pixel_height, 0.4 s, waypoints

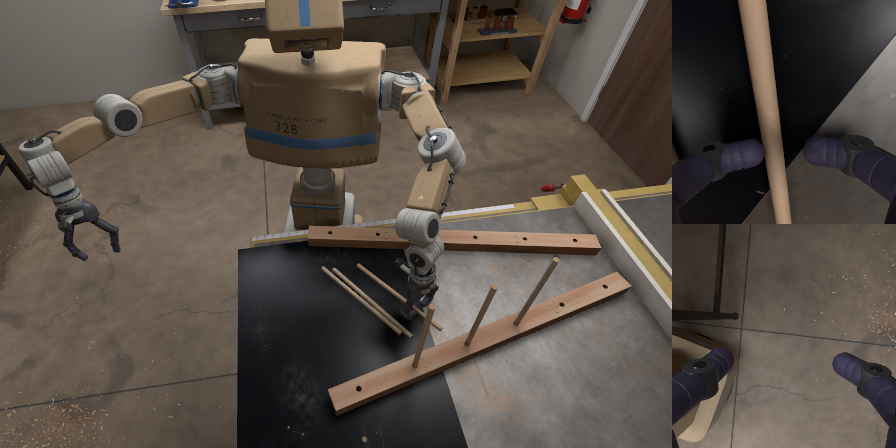R -621 842 661, 14 96 -26, -97 9 -21, 65, tips 0 -41 146, 0 41 147. L 198 987 565, 6 100 -7, 74 0 67, 23, tips 0 20 130, 0 -20 130. Base. Camera 987, -1 75 66, 100 2 0

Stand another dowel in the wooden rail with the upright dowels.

R098251145500500500501t500500500i500500500 L421306001500499500499t500500500i500500500 B500500500
